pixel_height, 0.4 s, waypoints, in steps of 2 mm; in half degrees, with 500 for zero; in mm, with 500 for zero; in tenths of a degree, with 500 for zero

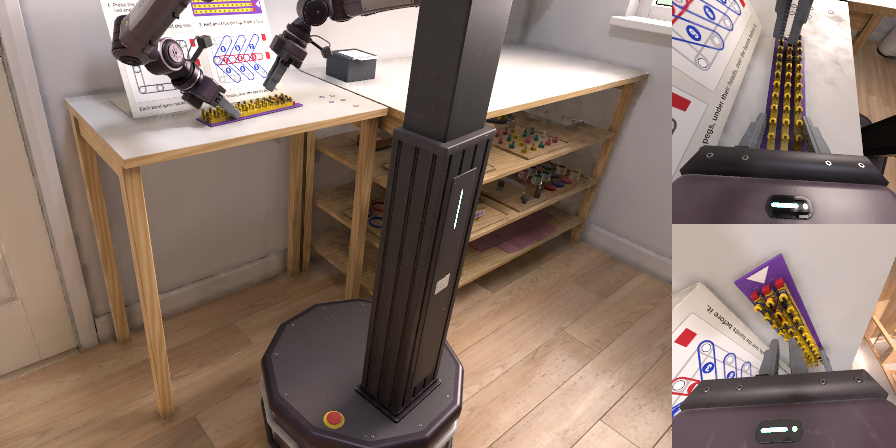R -146 356 1279, -48 86 -19, 39 2 -92, 13. L -235 396 1182, 52 68 52, 71 1 -71, 50. Base. Camera 1216, 3 51 86, 100 -7 0

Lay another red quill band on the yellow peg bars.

R269083430513553479500 L228114404498500502501 B500500500
